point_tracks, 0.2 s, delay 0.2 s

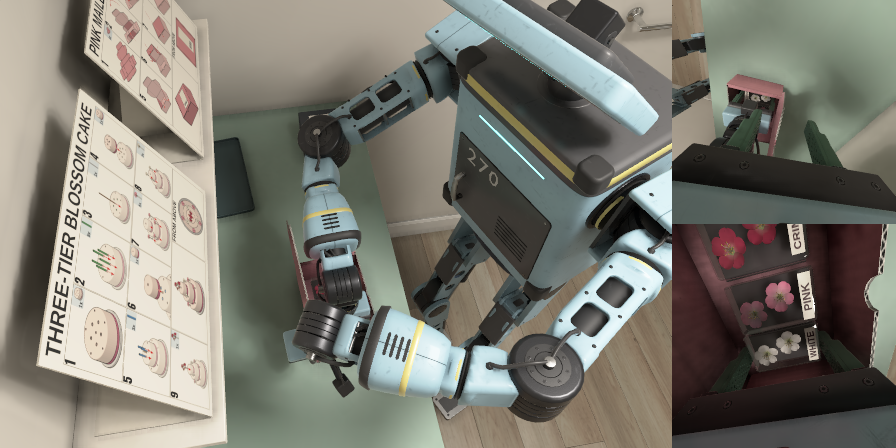R 14 238 1241, 1 57 82, 97 -20 12, 90. L -33 225 997, -5 34 94, -97 21 -13, 60. Base. Camera 1184, 0 -56 -83
0: (340.9, 304.3, 1.142)
1: (317.6, 333.1, 1.235)
2: (364.6, 322.6, 1.247)
10: (318.4, 337.2, 0.884)
11: (295.2, 351.9, 0.992)
12: (338.1, 341.4, 1.002)
base: (0.000, 0.000, 0.000)

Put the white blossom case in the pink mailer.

0: (340.8, 304.8, 1.143)
1: (315.5, 333.7, 1.235)
2: (366.7, 322.2, 1.249)
10: (318.4, 337.3, 0.884)
11: (295.1, 352.0, 0.992)
12: (338.0, 341.4, 1.002)
